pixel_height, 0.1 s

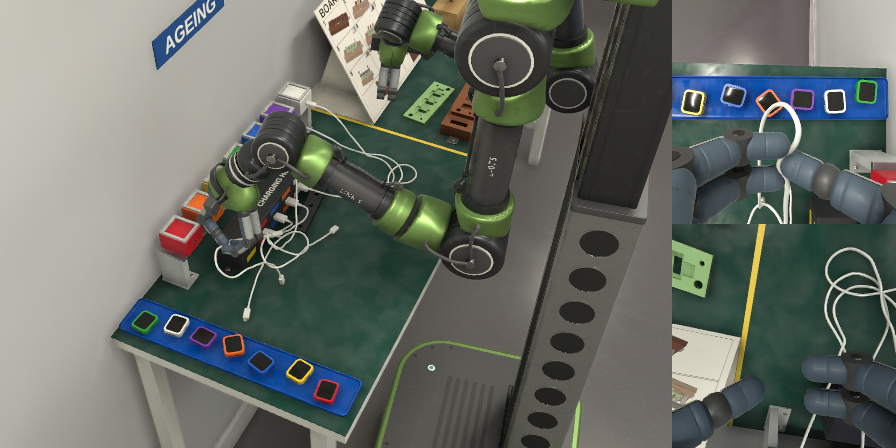R 107 1136 1489, -8 100 1, -12 0 -99, 23, tips 0 -21 129, 12 19 130, -12 19 130. L -187 1080 979, -16 94 -30, -87 1 49, 0, tips 0 6 130, 12 -5 131, -12 -5 131. Base. Camera 1292, 0 72 69, 100 0 0

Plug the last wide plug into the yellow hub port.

R386089156t500500500i500500500m500500500 L232255202501499500500t500494497i500504498m500505497 B500500500
